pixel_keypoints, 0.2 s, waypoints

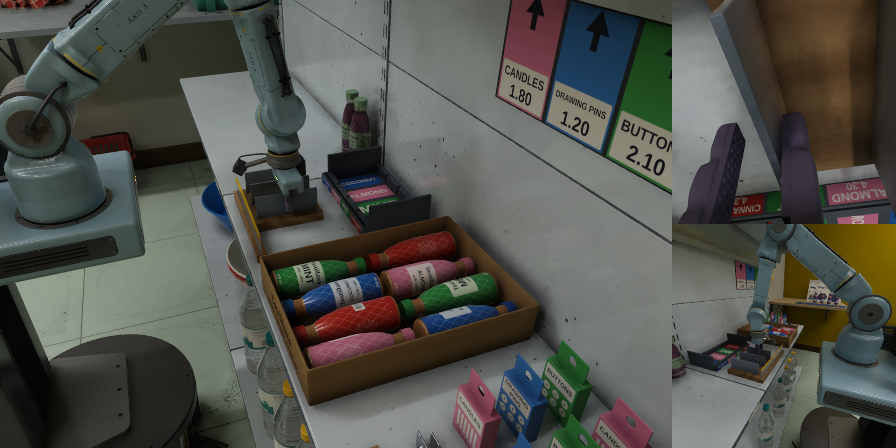R -107 -52 1159, 1 84 54, -32 -51 80, 24. Camera 641, -1 -84 -54

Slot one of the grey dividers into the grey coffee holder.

R446387500451466508448459492
